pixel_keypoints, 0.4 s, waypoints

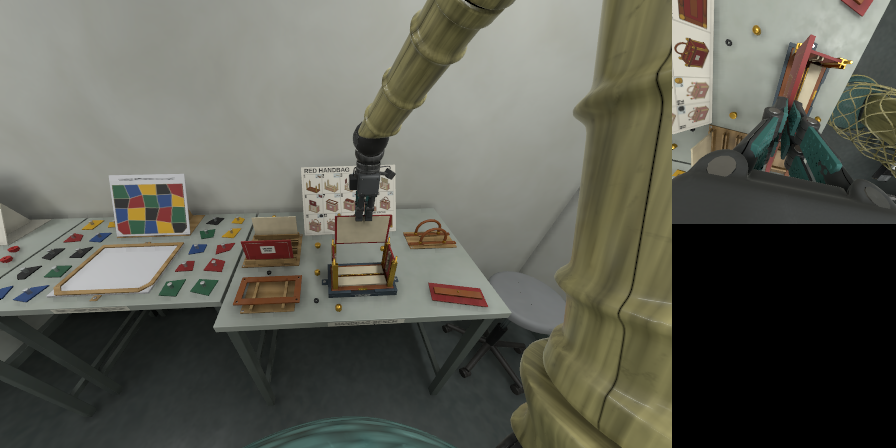R 85 -28 691, 0 80 60, 5 60 -80, 4. Base. Camera 648, 0 -80 -59

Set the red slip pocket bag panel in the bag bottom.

R528459554525504543525509555 B500500500
